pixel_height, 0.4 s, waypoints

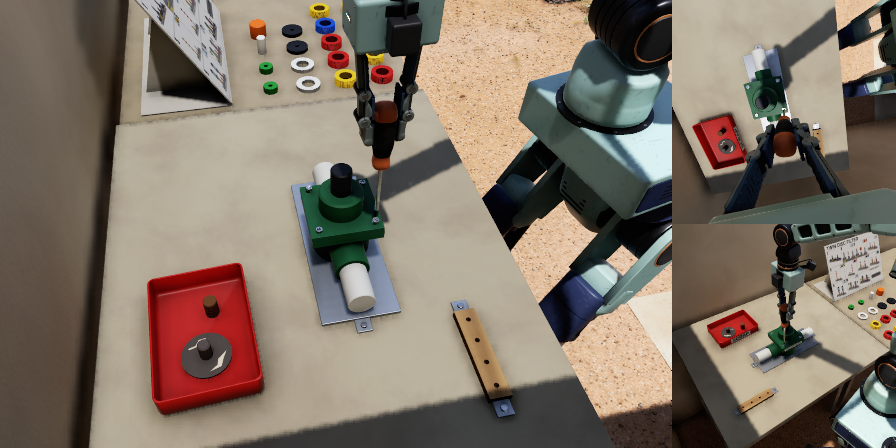R 62 447 578, 1 100 1, 97 -1 25, 28. Base. Camera 717, 0 74 67, 100 -1 0

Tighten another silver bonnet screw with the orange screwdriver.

R381124270500396499472 B500500500
